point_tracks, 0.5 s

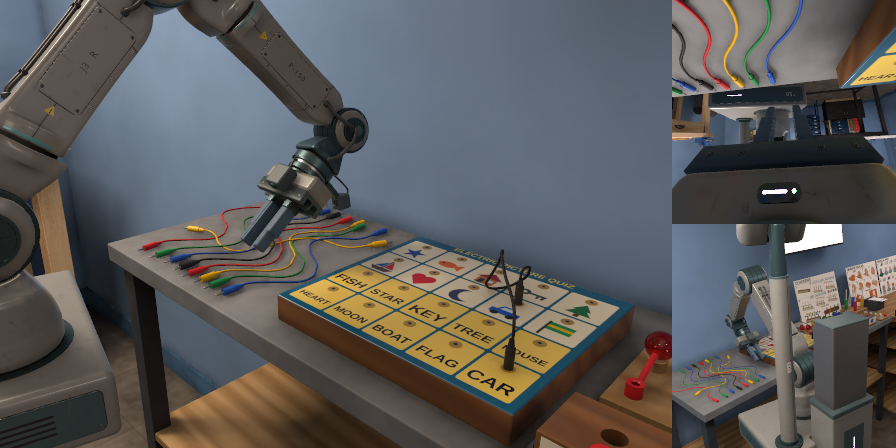R -120 23 868, -57 78 -26, 66 26 -71, 24. Base. Camera 1222, 0 -94 -34
0: (302.1, 178.0, 0.899)
1: (247.2, 234.5, 0.884)
2: (263.5, 242.5, 0.853)
base: (0.000, 0.000, 0.000)

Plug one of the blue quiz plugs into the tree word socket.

0: (298.5, 197.2, 0.929)
1: (241.7, 248.3, 0.906)
2: (257.8, 256.7, 0.876)
